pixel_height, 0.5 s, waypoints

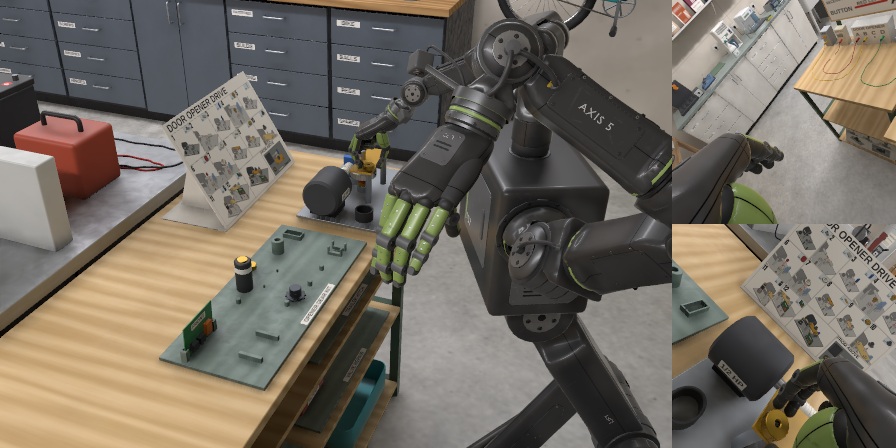R 76 815 1677, -3 100 -1, -99 -3 17, 33, tips 14 23 124, 23 71 126, 7 71 125, -10 40 66, -21 39 60. L 86 431 675, 0 100 -1, 74 1 68, 96, tips 15 12 123, 21 -106 124, 4 -106 125, -13 -107 122, -28 -104 102. Base. Camera 939, -1 51 86, 100 1 0

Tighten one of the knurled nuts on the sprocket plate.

R368162125503415499501t500500500m500500500r500499499l500500500 L417246508500500500500 B500500501
